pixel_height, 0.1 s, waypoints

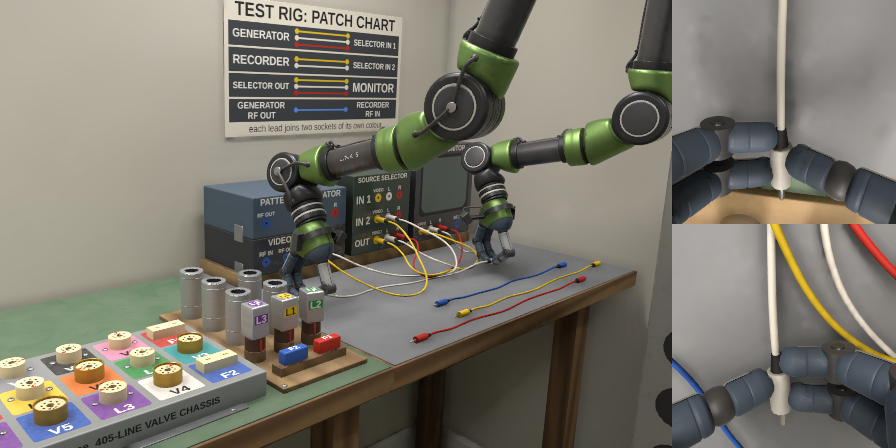R 364 390 1395, 3 100 8, -35 -6 94, 4, tips 0 -14 126, 12 6 130, -12 8 129. L -45 390 1106, -9 100 0, 68 6 -73, 4, tips 0 10 126, 12 -12 129, -12 -12 130. Base. Camera 413, 1 21 98, 100 -3 0

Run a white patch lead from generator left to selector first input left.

R490258033501500501496t500509496i500491495m500492496 L307296034500500500496t500492496i500508496m500510495 B500500500
